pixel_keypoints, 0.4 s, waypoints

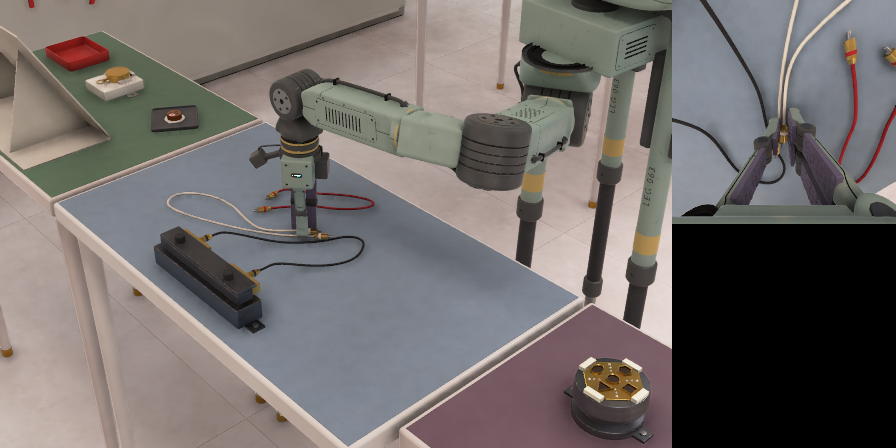R -57 -1 1682, 2 84 54, 13 -54 83, 9. Base. Camera 938, -2 -84 -54

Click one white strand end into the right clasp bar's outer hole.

R489369489464463484463454480 B500500500
